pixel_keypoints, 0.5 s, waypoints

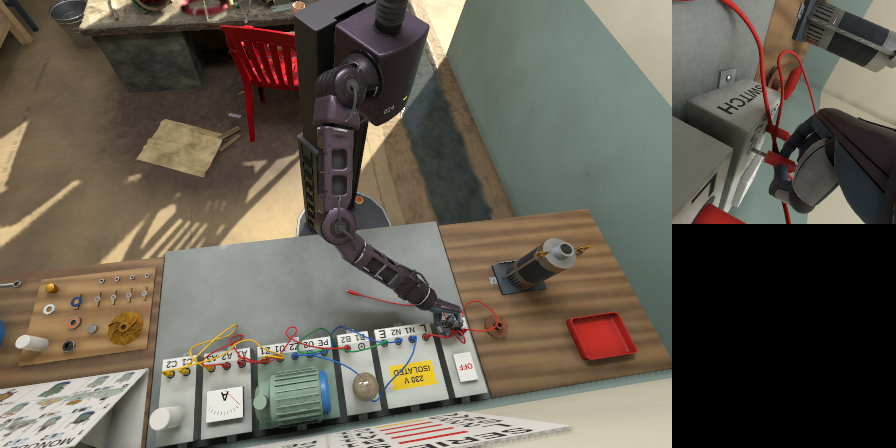R 325 305 909, 27 96 -8, 95 -25 18, 1, tips 13 27 90, 16 45 92, 5 38 53, -9 36 47, -18 35 43. Base. Camera 1026, 3 -45 -89

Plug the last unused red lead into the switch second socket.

R603600503613664504618662502t506525481i507473474m500500501r500500500l500500500
